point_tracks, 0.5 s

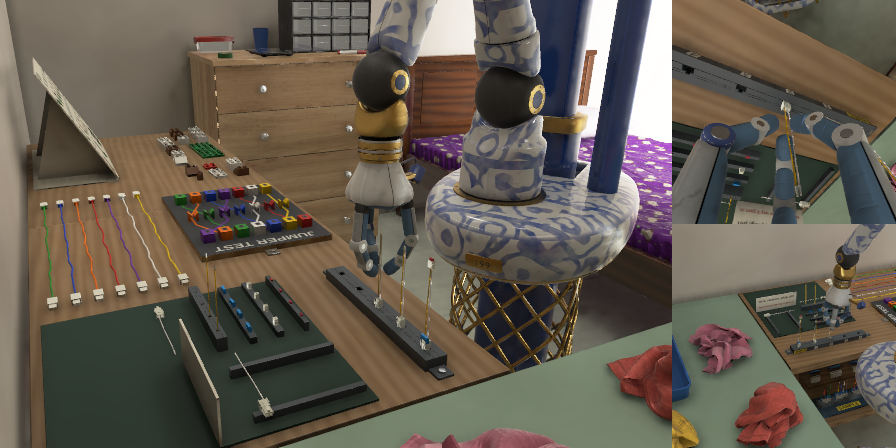R 59 56 846, 1 96 28, 33 27 -91, 13, tips 0 -14 147, 13 8 146, -12 8 146. Camera 430, 1 -93 -36
0: (378.4, 179.6, 0.812)
1: (372.6, 259.1, 0.861)
2: (381.8, 266.8, 0.831)
3: (0.000, -0.014, 0.147)
4: (0.013, 0.008, 0.146)
5: (-0.012, 0.008, 0.146)

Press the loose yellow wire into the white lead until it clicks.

0: (380.7, 200.1, 0.808)
1: (372.6, 276.0, 0.864)
2: (384.7, 286.0, 0.834)
3: (0.000, -0.016, 0.147)
4: (0.014, 0.008, 0.146)
5: (-0.014, 0.009, 0.146)
